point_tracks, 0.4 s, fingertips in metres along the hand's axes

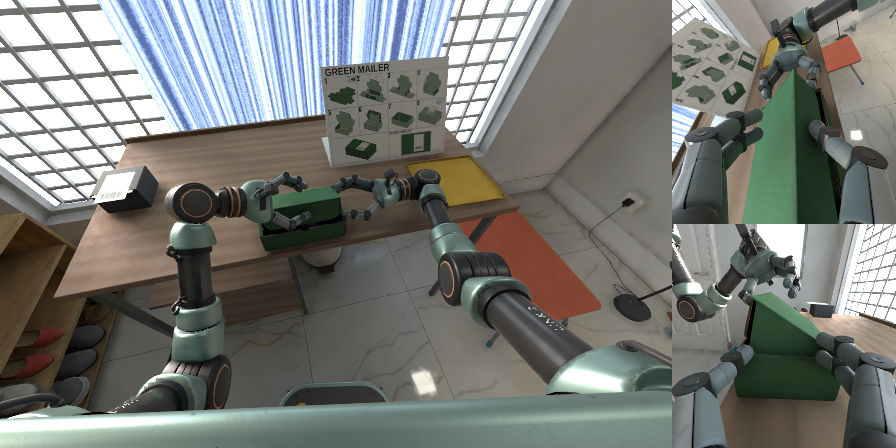R 21 -62 659, -97 19 -13, -23 -83 50, 69, tips 0 -43 145, 12 43 147, -12 44 147. L -81 -56 589, 73 -9 68, 21 97 -10, 51, tips 0 37 146, 12 -31 147, -12 -31 147. Base. Head -2 52. Camera 1337, 0 -62 -79
0: (385.5, 191.9, 0.675)
1: (347.1, 213.4, 0.636)
2: (338.8, 186.9, 0.681)
3 thumb: (0.000, -0.043, 0.145)
4 index: (0.012, 0.043, 0.147)
5 middle: (-0.012, 0.044, 0.147)
10: (253.0, 200.7, 0.507)
11: (303.9, 213.9, 0.586)
12: (298.1, 185.2, 0.592)
13 thumb: (0.000, 0.037, 0.146)
14 index: (0.012, -0.031, 0.147)
15 middle: (-0.012, -0.031, 0.147)
base: (0.000, 0.000, 0.000)
head: (-0.035, 0.907)

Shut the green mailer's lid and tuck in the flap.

0: (385.2, 195.4, 0.685)
1: (347.7, 218.2, 0.648)
2: (339.0, 190.4, 0.694)
3 thumb: (0.000, -0.047, 0.145)
5 middle: (-0.012, 0.043, 0.147)
10: (256.7, 210.8, 0.528)
11: (305.0, 221.2, 0.608)
12: (299.9, 195.5, 0.614)
13 thumb: (0.000, 0.031, 0.146)
14 index: (0.012, -0.032, 0.147)
head: (-0.035, 0.909)
